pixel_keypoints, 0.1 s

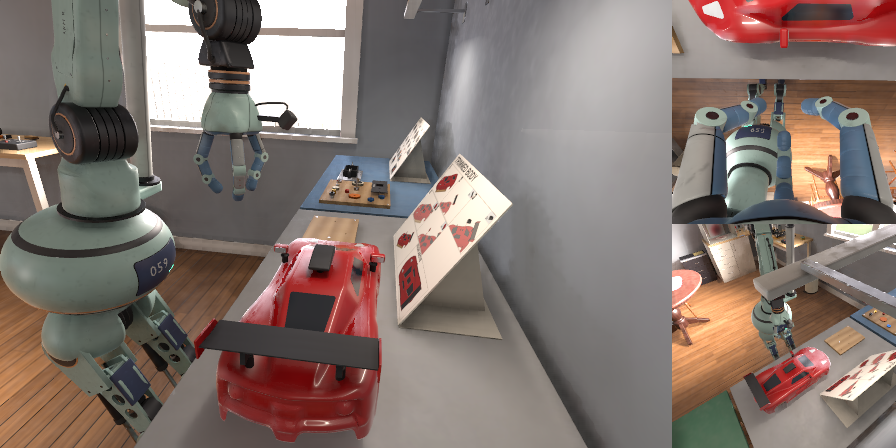R -169 -63 577, -6 92 39, -60 28 -75, 46, tips 0 -31 147, 26 16 146, -26 15 146. Base. Camera 432, 4 -92 -38

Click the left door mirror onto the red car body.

done
